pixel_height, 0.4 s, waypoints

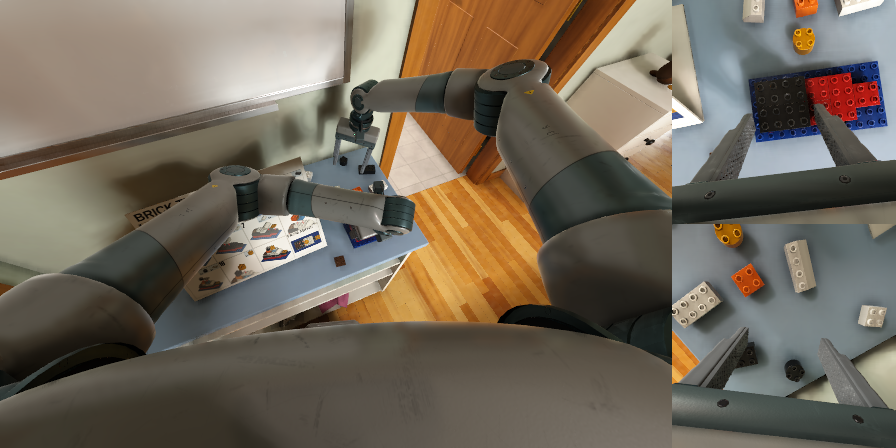R 47 655 610, -14 99 -1, -96 -13 26, 91. L 93 676 353, -14 93 35, 93 0 36, 77. Base. Head -5 61. Camera 724, 0 87 49, 100 0 0

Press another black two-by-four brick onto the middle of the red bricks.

R319173068485550523500 L362213149497500499500 B500500500
